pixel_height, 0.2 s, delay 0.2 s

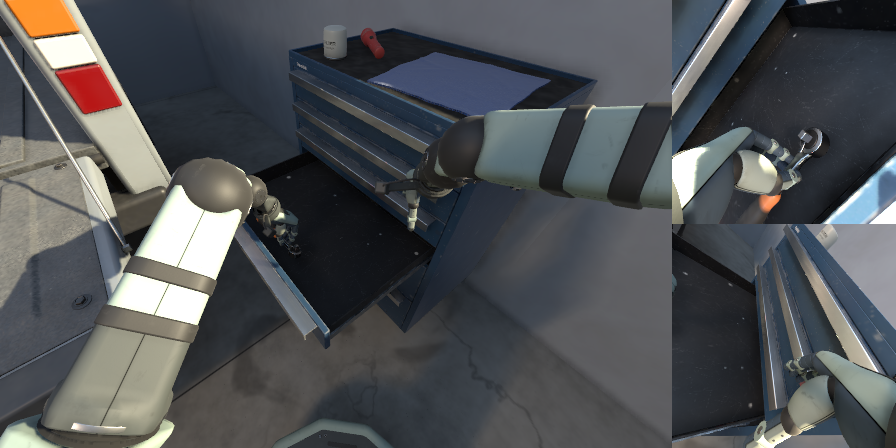R 150 384 402, 0 100 0, 12 0 99, 81, tips 13 -10 103, 18 89 104, 3 90 105, -11 90 102. L -141 578 473, -20 97 -17, -74 -26 -62, 9, tips 13 -33 105, 17 -54 107, 3 -55 107, -11 -55 103. Camera 641, 0 73 68, 100 0 0

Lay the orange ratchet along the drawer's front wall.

R408207257500500500500 L282244052500502500491t501477490i499514496m500508497r500501500
